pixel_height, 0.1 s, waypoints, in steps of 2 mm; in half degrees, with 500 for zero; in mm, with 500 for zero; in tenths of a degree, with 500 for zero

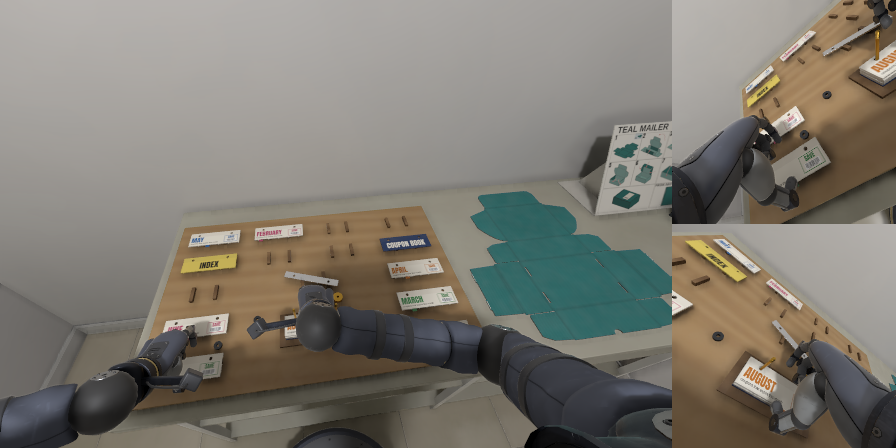R -63 623 274, -3 100 -1, -14 1 99, 37, tips 15 11 113, 15 82 114, 6 43 74, -10 41 65, -22 39 59. L -311 630 180, 1 100 0, 13 0 -99, 37, tips 15 -11 113, 15 -82 114, 6 -43 74, -10 -40 66, -22 -39 59. Base. Camera 1550, 0 73 68, 100 0 0

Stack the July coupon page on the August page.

R313306483500500499499t500500500i500500500m500500500r500500499l500500500 L194364448t500500500m500500500r500500500l500500500 B500500500
